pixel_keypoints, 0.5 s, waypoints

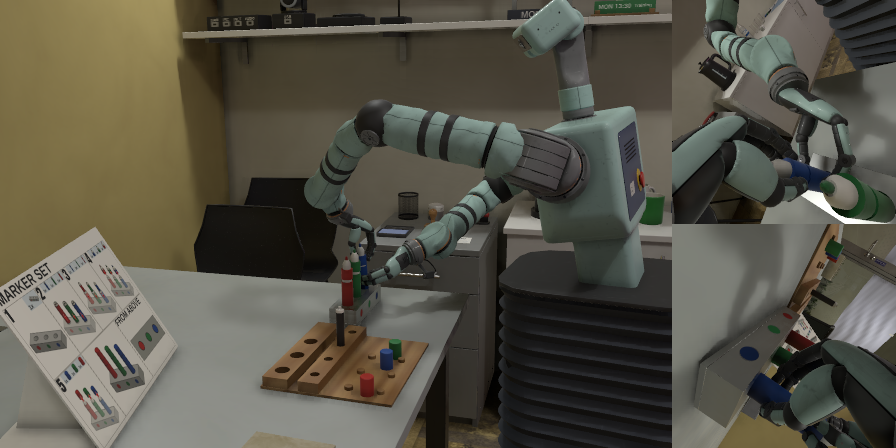R 70 128 1754, -90 30 33, -26 24 -93, 20, tips 14 22 105, 20 54 105, 6 55 105. L 61 79 1745, 2 97 24, -78 17 -60, 18, tips 14 -23 104, 20 -52 105, 5 -54 106. Base. Camera 610, -3 -97 -24

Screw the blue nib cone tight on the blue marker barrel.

R574557500529575497527581504t502515496i499493498m500494498 L524475500520548509528549491t498485496i499505498m500508497 B500500500
